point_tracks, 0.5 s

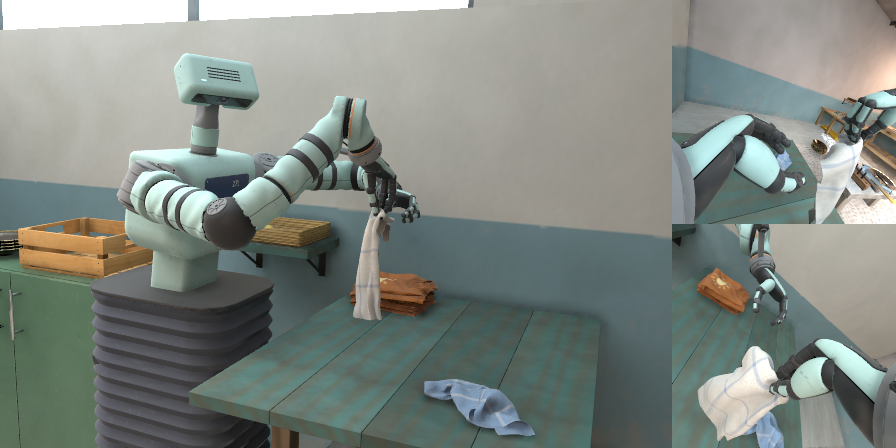R 85 -28 1238, -2 99 16, 77 -9 63, 0, tips 12 33 105, 17 45 106, 3 44 106. L 129 -20 1389, -39 51 -77, -91 -9 40, 37, tips 13 -14 104, 18 -64 106, 4 -64 105. Base. Camera 1324, 3 -99 -16
0: (380.1, 147.8, 1.218)
1: (374.2, 209.1, 1.232)
2: (381.5, 208.4, 1.244)
3: (0.012, 0.033, 0.105)
4: (0.017, 0.045, 0.106)
5: (0.003, 0.044, 0.106)
10: (409.3, 188.6, 1.481)
11: (381.2, 213.0, 1.400)
12: (405.6, 215.1, 1.377)
13: (0.013, -0.014, 0.104)
14: (0.018, -0.064, 0.106)
15: (0.004, -0.064, 0.105)
base: (0.000, 0.000, 0.000)

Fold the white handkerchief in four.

0: (380.1, 148.0, 1.219)
1: (374.2, 209.3, 1.232)
2: (381.6, 208.6, 1.245)
3: (0.013, 0.046, 0.101)
4: (0.017, 0.038, 0.103)
5: (0.004, 0.040, 0.104)
10: (407.7, 190.2, 1.468)
11: (377.8, 214.7, 1.389)
12: (405.3, 217.1, 1.363)
13: (0.013, -0.011, 0.104)
14: (0.018, -0.068, 0.106)
15: (0.004, -0.068, 0.105)
